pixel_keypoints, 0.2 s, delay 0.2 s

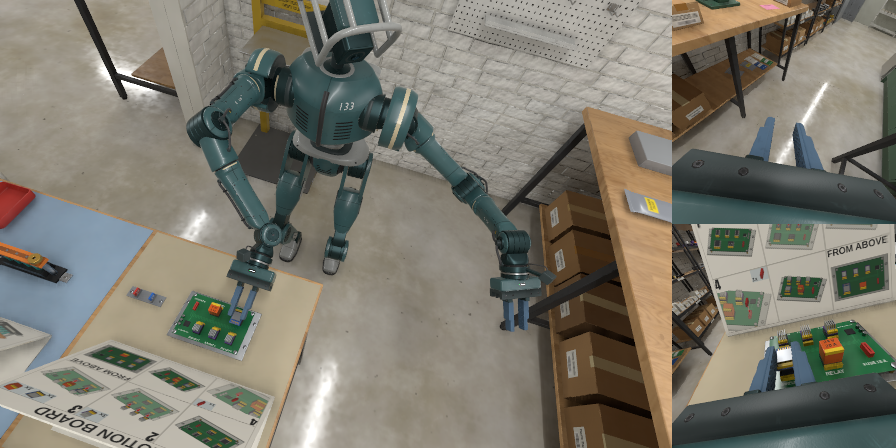R -243 220 820, -31 92 -25, -95 -31 4, 21. L 454 254 830, 4 100 1, -98 4 -19, 27. Base. Camera 888, 13 -54 -83

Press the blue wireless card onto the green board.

R419563503405634504398630503 L676578500 B500500500
